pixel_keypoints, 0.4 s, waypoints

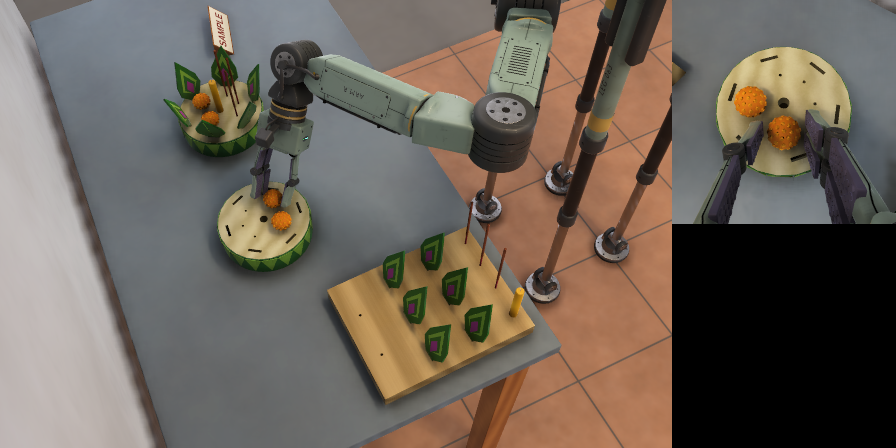R -114 -59 1350, -20 87 46, -88 -37 31, 44. Base. Camera 1913, -7 -53 -84

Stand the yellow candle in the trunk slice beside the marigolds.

R447340475451443476420423476 B500500500
